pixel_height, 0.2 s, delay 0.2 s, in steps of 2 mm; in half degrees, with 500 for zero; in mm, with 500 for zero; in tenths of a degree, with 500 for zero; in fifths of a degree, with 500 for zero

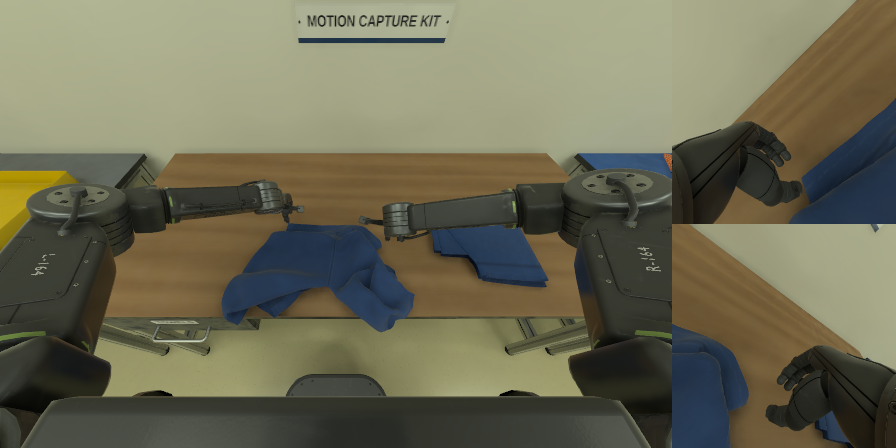R 161 545 395, 0 100 0, 39 0 92, 27, tips 13 20 104, 17 59 105, 3 59 105, -10 60 102, -24 62 92. L -156 561 477, -1 100 -1, 0 -1 -100, 27, tips 13 -20 105, 17 -59 105, 3 -59 105, -10 -60 102, -23 -61 91. Base. Head 0 52. Camera 1440, 0 79 62, 100 0 0

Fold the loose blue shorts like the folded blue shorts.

R385231441501523500501t500499500i500500500m500500500r500501500l500500500 L290216430501500499501t500500500i500500500m500500500r500500500l500500500 E500500
